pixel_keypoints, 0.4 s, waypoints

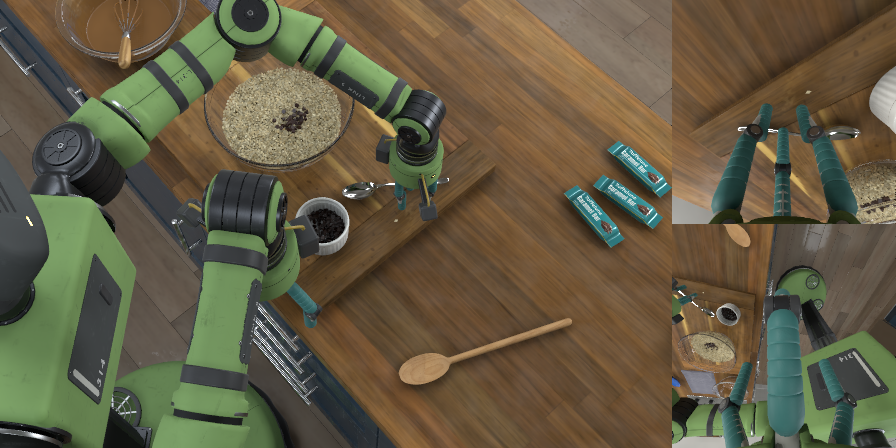R -77 84 982, 3 43 90, -8 90 -43, 102. L 130 -47 1433, 4 47 88, -80 55 -26, 33. Camera 1336, -3 -43 -90

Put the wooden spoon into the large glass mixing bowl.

R423546500440536500429683500 L614532451596600453621567456
